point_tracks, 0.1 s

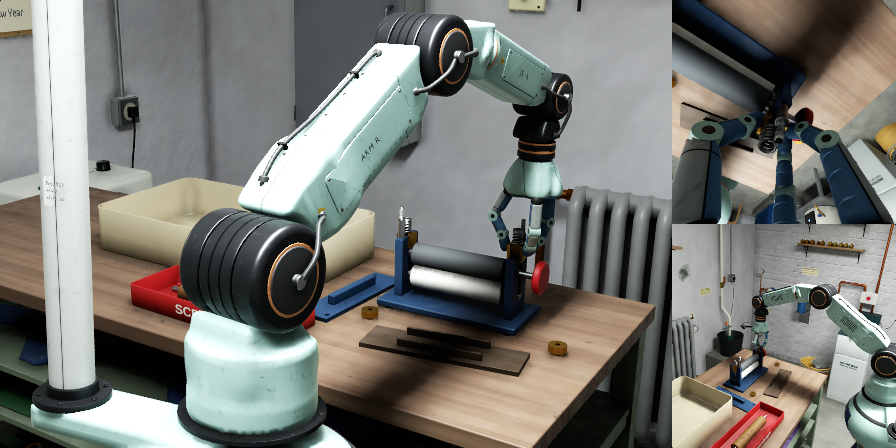R 313 37 1534, -4 96 29, 87 18 -47, 15, tips 0 -34 147, 5 4 146, -6 4 146. Base. Camera 638, 0 -95 -30
0: (532.8, 174.8, 1.500)
1: (515.1, 243.8, 1.543)
2: (535.9, 247.9, 1.526)
3: (0.000, -0.034, 0.147)
4: (0.005, 0.004, 0.146)
5: (-0.006, 0.004, 0.146)
base: (0.000, 0.000, 0.000)

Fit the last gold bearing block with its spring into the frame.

0: (532.0, 177.7, 1.501)
1: (514.6, 246.5, 1.544)
2: (534.9, 250.5, 1.528)
3: (0.000, -0.015, 0.140)
4: (-0.014, -0.008, 0.131)
5: (0.014, -0.008, 0.131)
